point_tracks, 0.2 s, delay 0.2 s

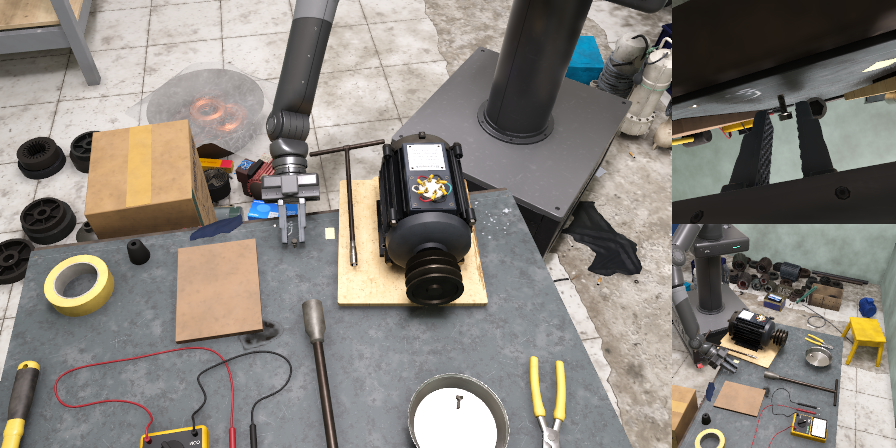R -82 25 1067, 6 99 -16, 100 -6 1, 22. Camera 871, -1 -62 -78
0: (289.5, 175.8, 1.086)
1: (281.6, 236.7, 1.067)
2: (303.2, 235.4, 1.067)

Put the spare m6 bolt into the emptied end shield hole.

0: (295.2, 172.5, 1.048)
1: (282.1, 234.0, 1.067)
2: (303.0, 235.8, 1.058)
